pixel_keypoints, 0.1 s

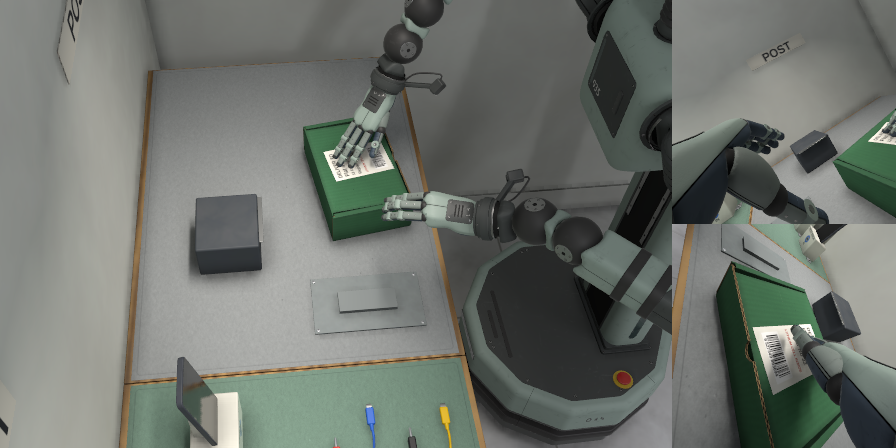R 77 -157 1477, 7 54 84, -67 65 -36, 27, tips 47 87 62, 23 121 81, 4 133 80, -14 123 80. L 126 -18 1240, -52 15 84, 84 29 46, 81, tips 13 10 103, 18 -89 104, 3 -90 105, -11 -90 102. Base. Camera 1935, 1 -61 -79

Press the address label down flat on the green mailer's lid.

R535322504547370503533390506t501500500i500499501m500494506r500497503 L624464500599497500550469500t500500500i500501500m500500500r500501500 B500500500
